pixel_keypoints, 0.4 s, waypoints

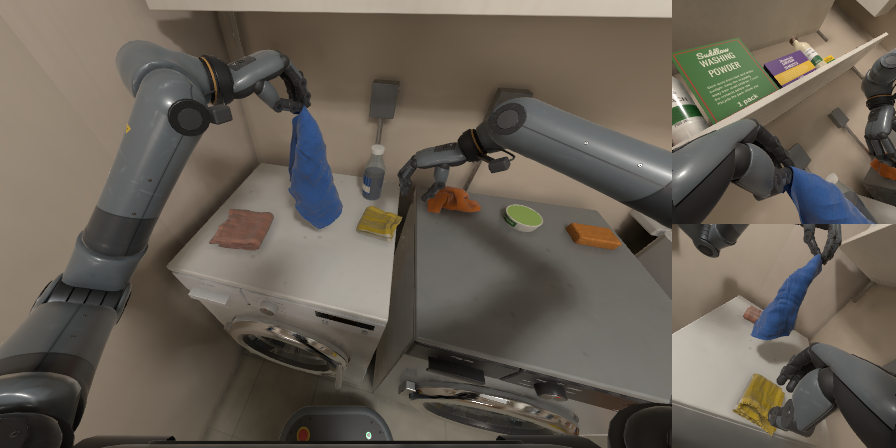R 196 -78 550, -11 68 73, -89 -40 24, 31, tips 17 23 124, 26 71 125, 6 71 124, -15 71 121. L -71 -232 437, 49 17 86, -52 84 12, 0, tips 16 -45 121, 24 -57 124, 6 -55 124, -13 -52 121. Base. Head 0 46. Camera 1365, 0 -70 -72

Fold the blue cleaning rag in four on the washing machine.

R600384500t500500500i500499500m500499500r501499500 L410247516459327508463313510t504483492i499514494m500504498r500500500 B500500500
